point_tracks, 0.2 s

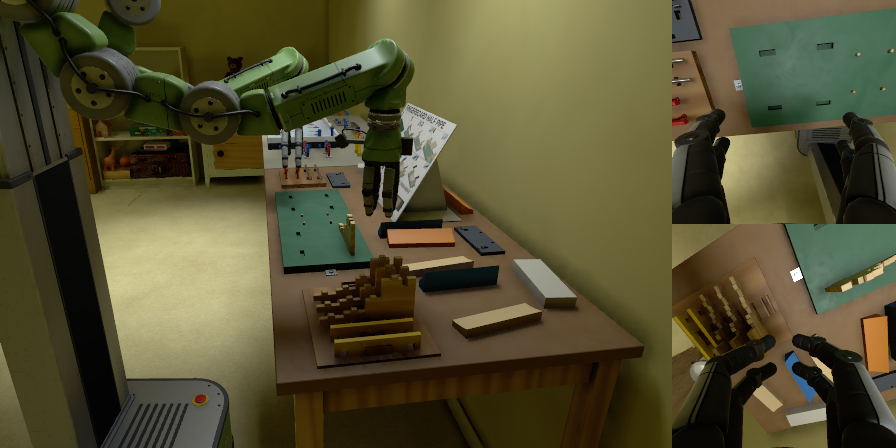R 85 -33 902, -1 93 36, 25 -34 90, 18, tips 18 -16 147, 18 17 147, -18 17 147, -18 -17 147. L -124 -193 1365, -1 93 37, 3 37 -93, 126, tips 18 74 147, 18 -74 147, -18 -74 147, -18 74 147. Base. Camera 1259, 0 -93 -37
0: (382.4, 143.2, 0.859)
1: (378.0, 208.8, 0.885)
2: (381.3, 202.6, 0.919)
3: (0.018, -0.016, 0.147)
4: (0.018, 0.017, 0.147)
5: (-0.018, 0.017, 0.147)
6: (-0.018, -0.017, 0.147)
10: (291.1, 114.1, 1.320)
11: (290.8, 162.6, 1.297)
12: (293.5, 150.4, 1.432)
13: (0.018, 0.074, 0.147)
14: (0.018, -0.074, 0.147)
15: (-0.018, -0.074, 0.147)
16: (-0.018, 0.074, 0.147)
base: (0.000, 0.000, 0.000)

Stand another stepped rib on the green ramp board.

0: (390.3, 162.0, 0.825)
1: (388.7, 229.6, 0.852)
2: (385.3, 221.9, 0.887)
3: (0.018, -0.017, 0.146)
5: (-0.018, 0.017, 0.146)
6: (-0.018, -0.017, 0.146)
10: (291.1, 114.0, 1.319)
11: (290.8, 162.6, 1.296)
12: (293.5, 150.3, 1.432)
